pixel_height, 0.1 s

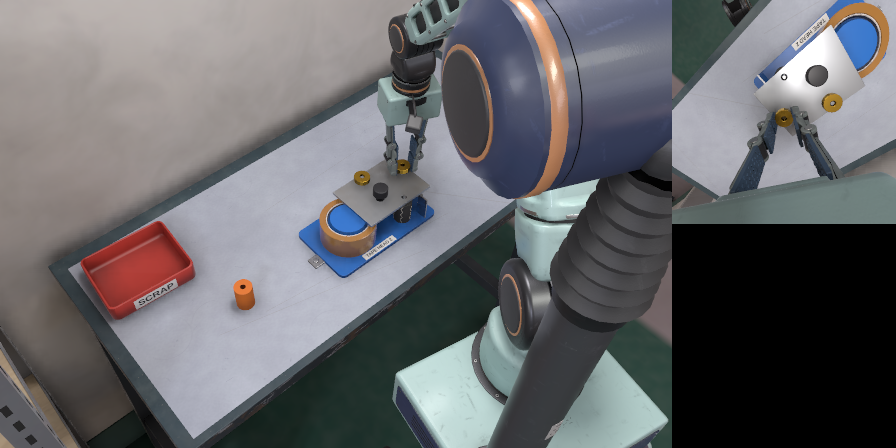R 120 902 896, 0 100 1, -96 0 -27, 27. Base. Camera 997, 0 77 64, 100 0 0

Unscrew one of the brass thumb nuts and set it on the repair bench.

R402161093500445499490 B500500500
